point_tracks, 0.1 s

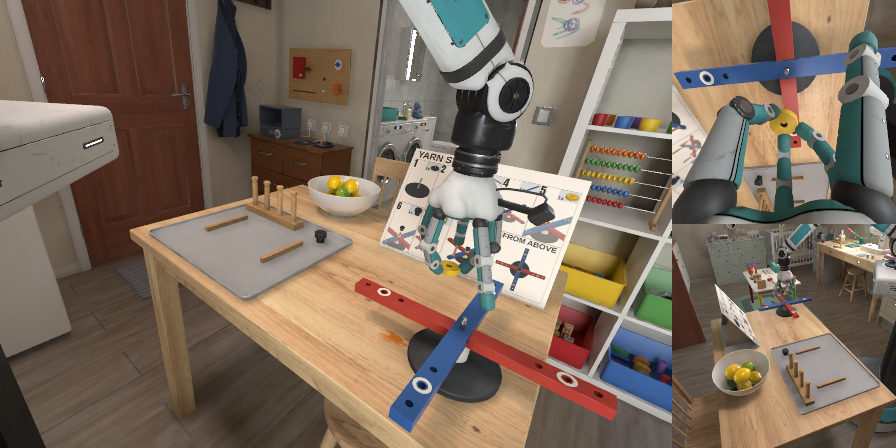R 181 62 517, -8 91 40, -98 -14 12, 29, tips 0 -22 146, 100 -32 140, 13 19 146, -13 18 146, -93 -30 143. Base. Camera 1175, 8 -91 -40
0: (467.1, 190.3, 0.469)
1: (464.8, 264.4, 0.514)
2: (433.1, 259.7, 0.520)
3: (0.000, -0.022, 0.146)
4: (0.100, -0.032, 0.140)
5: (0.013, 0.019, 0.146)
6: (-0.013, 0.018, 0.146)
7: (-0.093, -0.030, 0.143)
base: (0.000, 0.000, 0.000)

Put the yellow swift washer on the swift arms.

0: (491.4, 205.4, 0.443)
1: (481.6, 281.5, 0.489)
2: (458.0, 277.4, 0.494)
3: (0.000, -0.012, 0.141)
4: (0.100, -0.032, 0.141)
5: (0.007, 0.011, 0.142)
6: (-0.005, 0.010, 0.141)
7: (-0.091, -0.029, 0.145)
